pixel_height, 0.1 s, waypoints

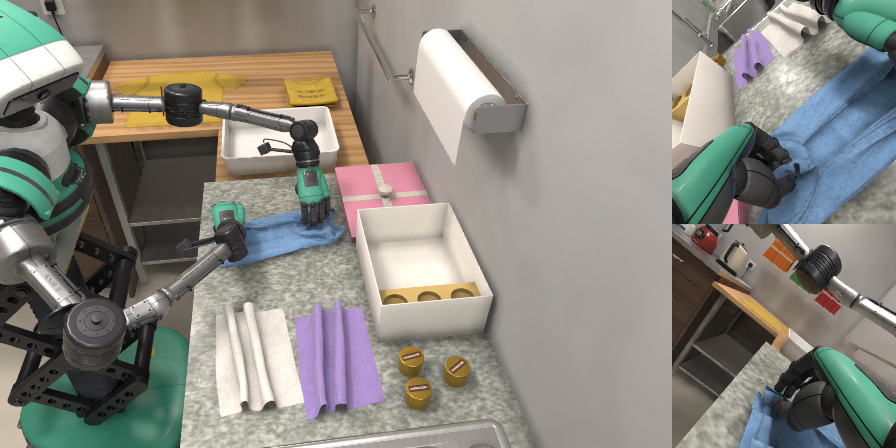R -277 861 1018, -12 85 51, -22 -52 83, 7, tips 15 38 124, 21 59 126, 4 60 125, -13 61 122, -29 63 110. L -72 855 1058, -4 99 14, -23 -15 96, 7, tips 15 -38 123, 21 -59 126, 4 -60 125, -13 -61 122, -29 -63 111. Base. Camera 890, 0 64 77, 100 0 0

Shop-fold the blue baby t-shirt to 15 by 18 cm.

R223227030498500500523t499485501i500513500m500510500r501502499l501506499 L305216035496500500521t500515500i499489499m501490499r501495499l501496499 B500500500
